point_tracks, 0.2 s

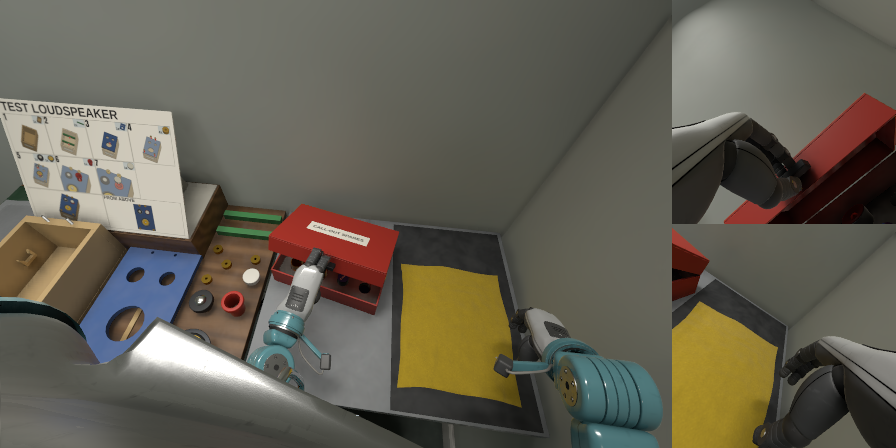R 324 220 544, 0 61 80, 44 -71 55, 65, tips 15 7 124, 21 87 126, 4 87 125. L -28 89 642, 25 -29 92, -18 92 34, 9, tips 15 -35 123, 21 -58 125, 4 -59 125. Base. Head 24 53. Camera 720, 0 -61 -79
0: (552.6, 321.6, 0.449)
1: (511.4, 367.4, 0.521)
2: (516.8, 323.5, 0.567)
3: (0.015, 0.007, 0.124)
4: (0.021, 0.087, 0.126)
5: (0.004, 0.087, 0.125)
10: (301.9, 292.9, 0.531)
11: (320.8, 270.3, 0.647)
12: (323.0, 258.6, 0.637)
13: (0.015, -0.035, 0.123)
14: (0.021, -0.058, 0.125)
15: (0.004, -0.059, 0.125)
base: (0.000, 0.000, 0.000)
head: (0.413, 0.919)

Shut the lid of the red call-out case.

0: (552.8, 321.7, 0.449)
1: (511.5, 367.6, 0.521)
2: (516.9, 323.6, 0.568)
10: (299.4, 311.5, 0.553)
11: (319.6, 281.4, 0.664)
12: (321.1, 271.3, 0.653)
13: (0.016, -0.036, 0.123)
15: (0.004, -0.058, 0.125)
head: (0.411, 0.919)
